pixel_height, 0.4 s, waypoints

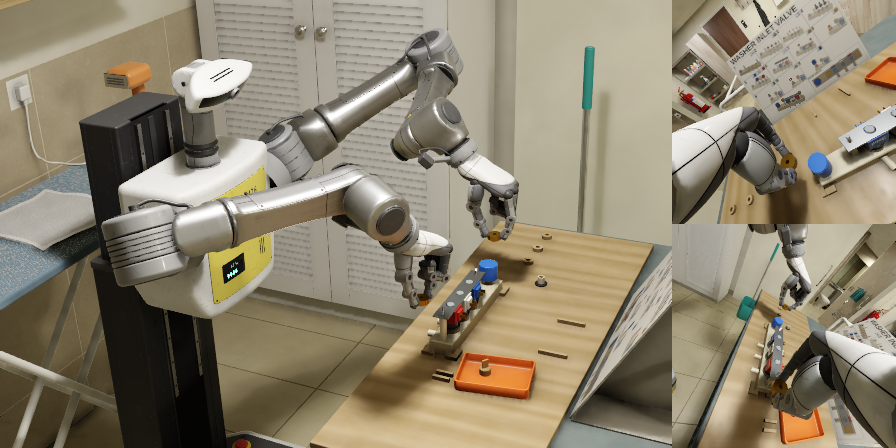R 96 810 1460, 2 100 3, 71 -3 71, 10, tips 15 31 134, 17 66 135, 7 49 67, -12 46 60. L 253 825 1716, 4 100 -2, -91 4 42, 10, tips 16 -32 134, 17 -68 135, 7 -48 70, -11 -46 62. Base. Camera 954, -2 42 91, 100 6 0

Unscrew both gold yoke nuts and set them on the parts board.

R413315112499552500490t500513496i502486495m500500500r500500500 L501253064500513500490t501486496i501513496m500500499r500500499 B500500500
